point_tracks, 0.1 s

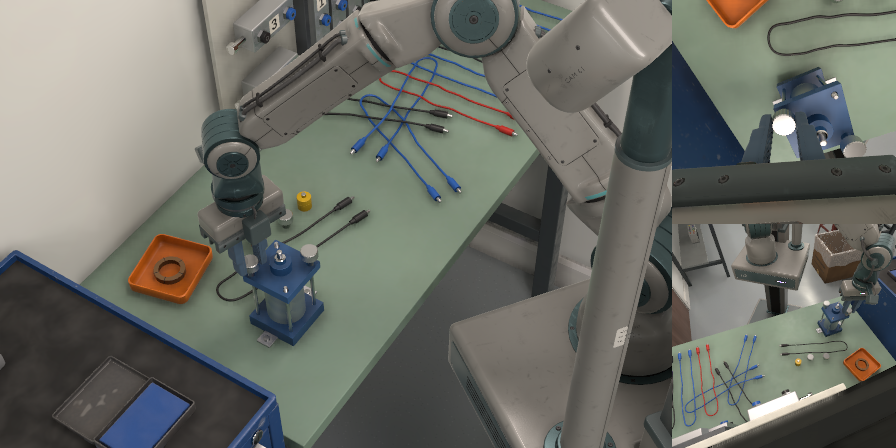R -121 51 1577, 5 68 73, 78 -48 39, 24. Base. Camera 1336, -5 -67 -74
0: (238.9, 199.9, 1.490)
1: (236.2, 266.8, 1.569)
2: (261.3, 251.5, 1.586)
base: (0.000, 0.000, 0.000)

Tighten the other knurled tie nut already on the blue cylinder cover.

0: (238.8, 199.5, 1.489)
1: (242.9, 262.2, 1.573)
2: (254.5, 255.2, 1.581)
